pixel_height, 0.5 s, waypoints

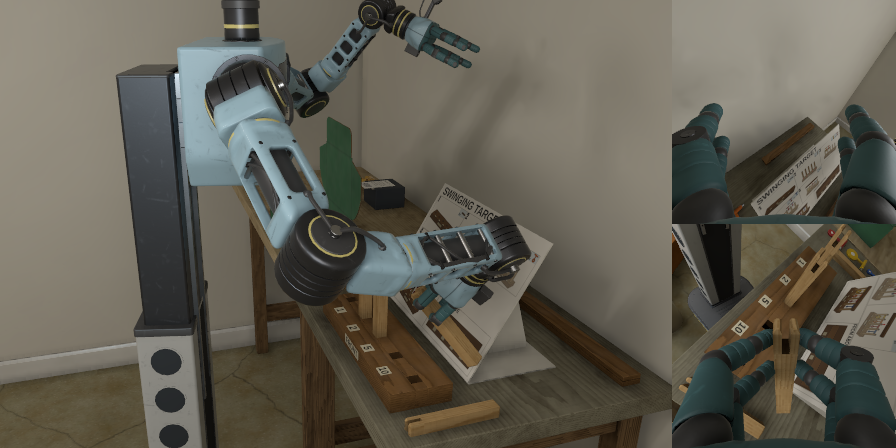R 164 492 978, -35 73 59, 56 -34 75, 15, tips 18 -14 130, 19 17 130, -19 16 131, -19 -15 130. L 273 102 1374, 82 41 -40, -40 -9 -91, 112, tips 19 66 131, 19 -66 131, -19 -66 131, -19 66 131. Base. Camera 669, 0 33 94, 100 0 0

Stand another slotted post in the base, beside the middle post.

R397282206532543561485t500525486i500461474m500460472r500539474 L463054567 B500500500
